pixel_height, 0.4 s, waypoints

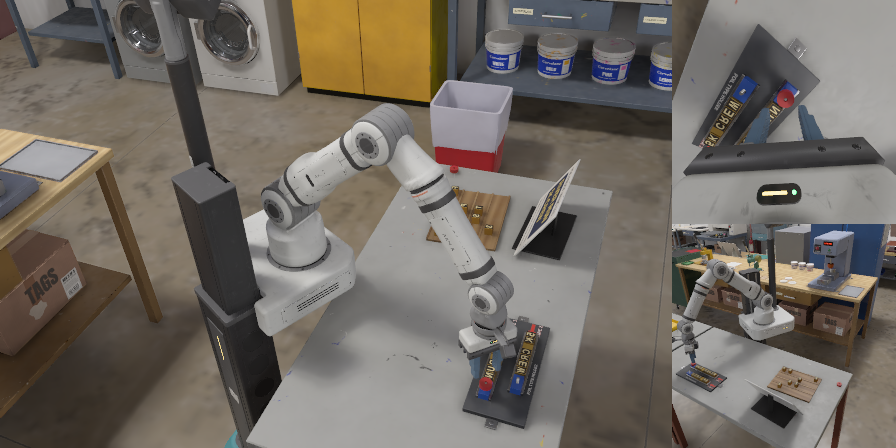R 220 1162 962, 0 100 0, -94 0 -34, 40. Base. Camera 1244, -5 61 79, 100 9 0

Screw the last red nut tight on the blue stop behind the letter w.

R474309095500491500500 B500500500
